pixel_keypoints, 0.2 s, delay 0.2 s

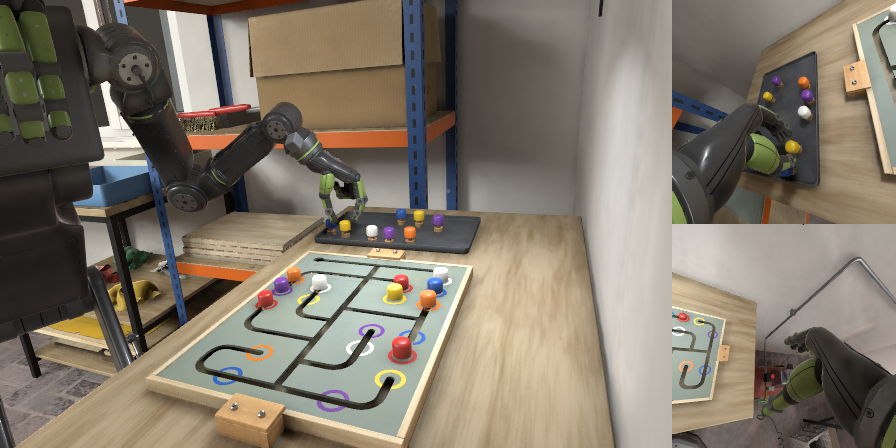R -233 -79 362, 8 95 31, 63 19 -75, 96, tips 15 -12 123, 21 106 124, 4 106 125, -13 107 122, -28 104 102. L 16 -18 955, 7 95 31, -99 10 -7, 24, tips 15 -27 125, 24 -66 126, 7 -65 126, -10 -40 66, -21 -39 60. Base. Camera 329, -8 -95 -31

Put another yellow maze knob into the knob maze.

R157113500 L504410505502497505512495504t501493498i500507499m499507499r500500499l500500500 B500500500
